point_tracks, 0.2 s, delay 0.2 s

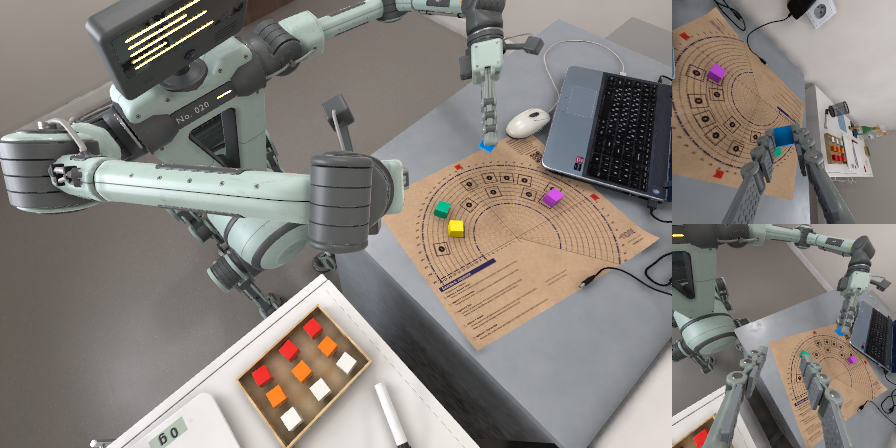R 56 -63 500, 22 -19 96, 97 -5 -23, 50. L 292 -167 677, 7 100 4, -36 6 -93, 24. Camera 663, -8 -50 -86
0: (362.8, 185.7, 0.385)
1: (350.4, 179.5, 0.508)
2: (400.5, 175.7, 0.492)
10: (485.8, 70.5, 0.672)
11: (489.6, 132.8, 0.657)
12: (488.6, 136.7, 0.697)

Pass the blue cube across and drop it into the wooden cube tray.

0: (378.8, 178.4, 0.415)
1: (374.7, 154.8, 0.530)
2: (422.6, 160.9, 0.509)
10: (477.7, 64.8, 0.674)
11: (481.8, 122.4, 0.645)
12: (479.6, 127.1, 0.664)
